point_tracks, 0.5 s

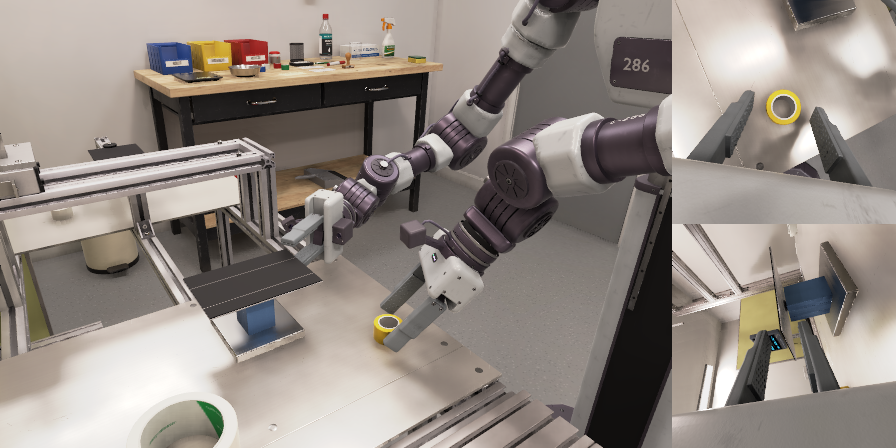R -70 47 688, -45 38 -81, 0 90 43, 34. L 74 136 646, -61 71 35, 4 -42 91, 70. Camera 419, 0 -90 -43
0: (325.6, 224.0, 0.785)
1: (285.7, 239.1, 0.677)
2: (287.3, 271.7, 0.700)
10: (451.5, 263.4, 0.603)
11: (387.4, 304.0, 0.686)
12: (391.9, 345.0, 0.605)

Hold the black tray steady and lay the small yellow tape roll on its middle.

0: (325.3, 223.4, 0.785)
1: (286.0, 248.8, 0.684)
2: (286.6, 260.9, 0.693)
10: (453.4, 263.3, 0.601)
11: (389.7, 311.8, 0.667)
12: (392.4, 334.8, 0.622)
